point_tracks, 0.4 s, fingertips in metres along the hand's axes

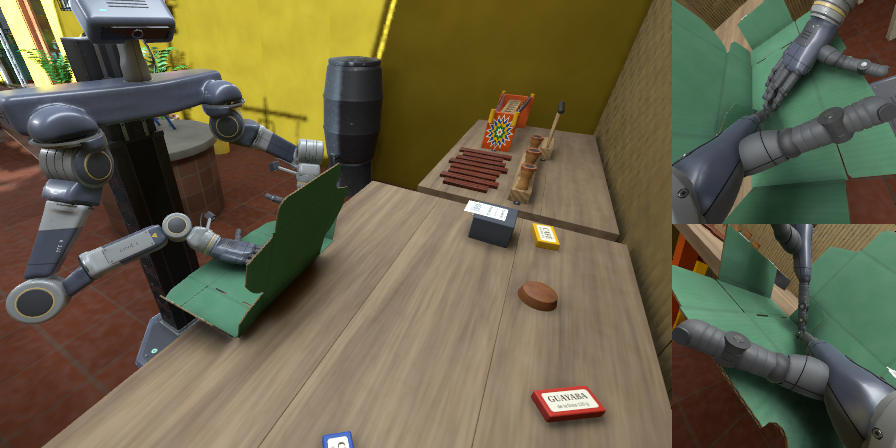R -221 137 900, 34 80 49, 94 -26 -23, 96, tips 122 1 31, 24 142 98, 2 153 102, -20 144 98, -38 124 85. L -101 25 954, 3 71 70, 18 -69 70, 96, tips 122 -1 31, 27 -144 97, 5 -155 101, -17 -146 96, -38 -123 85. Base. Camera 1334, 1 -85 -53
0: (234.7, 238.7, 0.841)
1: (237.9, 276.8, 0.913)
2: (274.5, 267.3, 0.887)
3 thumb: (0.122, 0.001, 0.031)
4 index: (0.024, 0.142, 0.098)
5 middle: (0.002, 0.153, 0.102)
6 ring: (-0.020, 0.144, 0.098)
7 little: (-0.038, 0.124, 0.085)
10: (296.4, 200.8, 0.870)
11: (305.6, 218.2, 0.995)
12: (295.6, 246.1, 0.914)
13 thumb: (0.122, -0.001, 0.031)
14 index: (0.027, -0.144, 0.097)
15 middle: (0.005, -0.155, 0.101)
16 ring: (-0.017, -0.146, 0.096)
17 little: (-0.038, -0.123, 0.085)
base: (0.000, 0.000, 0.000)

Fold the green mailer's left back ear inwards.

0: (236.8, 242.5, 0.846)
1: (236.6, 279.8, 0.917)
2: (274.2, 272.5, 0.895)
4 index: (0.027, 0.136, 0.105)
5 middle: (0.007, 0.139, 0.115)
6 ring: (-0.018, 0.150, 0.092)
10: (293.4, 203.0, 0.860)
11: (300.9, 220.4, 0.985)
12: (293.8, 248.9, 0.903)
13 thumb: (0.122, 0.000, 0.031)
14 index: (0.027, -0.144, 0.096)
15 middle: (0.005, -0.154, 0.102)
16 ring: (-0.019, -0.151, 0.089)
